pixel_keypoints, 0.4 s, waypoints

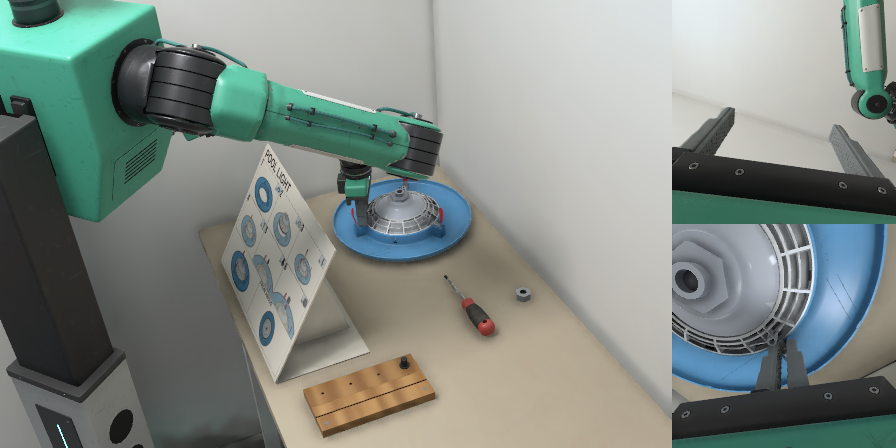R 60 -13 2008, 11 81 57, -10 58 -81, 8. L -213 -264 1787, 92 -37 -10, 37 75 55, 110. Base. Camera 1202, -10 -81 -58

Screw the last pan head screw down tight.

R520423500526483502525497498 L340337500 B500500500
